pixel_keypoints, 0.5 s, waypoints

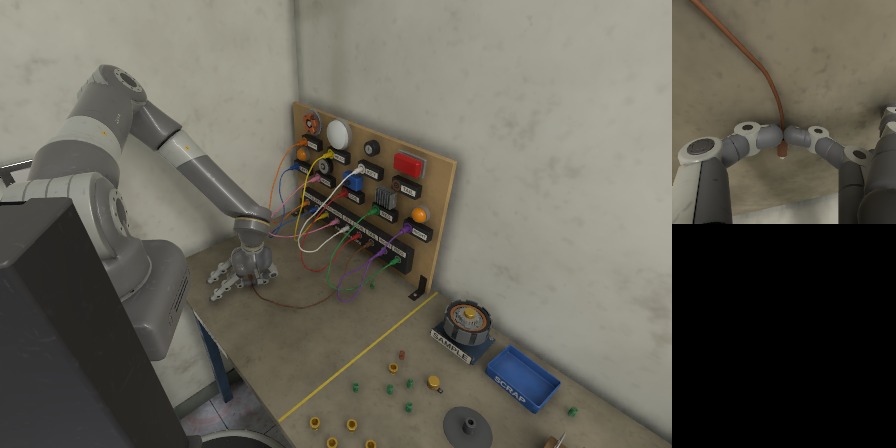R -259 183 1115, -17 69 70, -93 11 -34, 0, tips 0 -14 157, 30 115 165, 0 10 160, -30 117 163. Base. Camera 798, 0 -82 -58

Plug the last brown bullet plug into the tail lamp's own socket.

R423523451423564452419564455t500503499i500495503m500496498r500488508 B500500500
